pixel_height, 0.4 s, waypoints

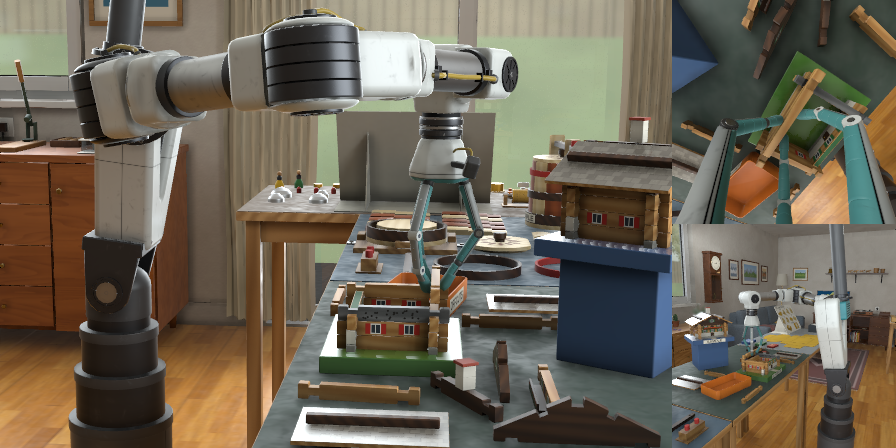R 145 321 1457, 0 100 0, -100 0 9, 27, tips 0 -7 199, 22 14 198, -23 13 199. Base. Camera 425, 0 16 99, 100 -1 0

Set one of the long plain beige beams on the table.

R429297116500500501485t500509497i498495499m502494499 B500500500
